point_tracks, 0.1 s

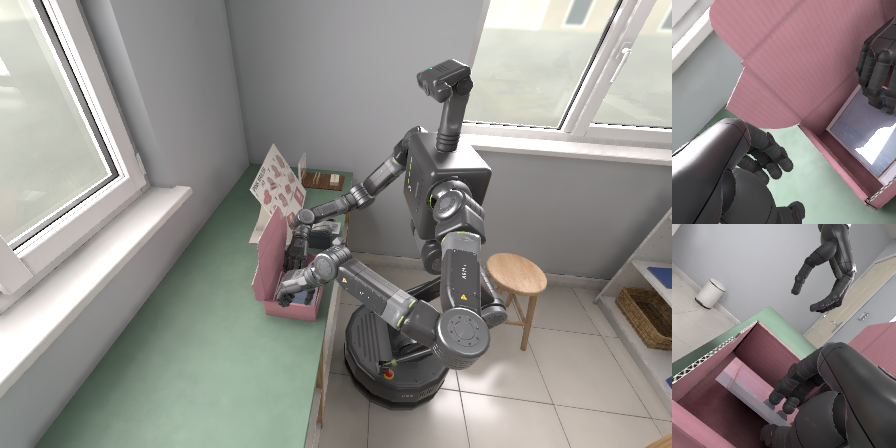R -129 189 1097, -11 99 9, 1 9 -100, 18, tips 16 24 126, 23 57 126, 4 57 125, -13 51 121, -27 51 108. L -105 212 884, -3 79 61, 94 22 -24, 31, tips 15 -24 124, 21 -70 126, 4 -70 125, -12 -70 122, -27 -73 109. Base. Camera 1611, 3 -79 -61
0: (301.6, 243.2, 1.086)
1: (298.9, 275.3, 1.116)
2: (297.7, 278.2, 1.078)
3: (0.016, 0.024, 0.126)
4: (0.023, 0.057, 0.126)
5: (0.004, 0.057, 0.125)
6: (-0.013, 0.051, 0.121)
7: (-0.027, 0.051, 0.108)
10: (295.9, 267.9, 0.810)
11: (306.2, 300.1, 0.878)
12: (289.7, 295.0, 0.890)
13: (0.015, -0.024, 0.124)
14: (0.021, -0.070, 0.126)
15: (0.004, -0.070, 0.125)
16: (-0.012, -0.070, 0.122)
17: (-0.027, -0.073, 0.109)
base: (0.000, 0.000, 0.000)

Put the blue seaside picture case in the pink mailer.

0: (301.5, 245.6, 1.085)
1: (299.1, 276.9, 1.121)
2: (297.9, 280.4, 1.084)
3: (0.015, 0.026, 0.124)
4: (0.023, 0.063, 0.126)
5: (0.004, 0.061, 0.125)
6: (-0.013, 0.058, 0.122)
7: (-0.028, 0.056, 0.108)
10: (295.9, 267.9, 0.810)
11: (306.2, 300.1, 0.877)
12: (289.7, 295.0, 0.890)
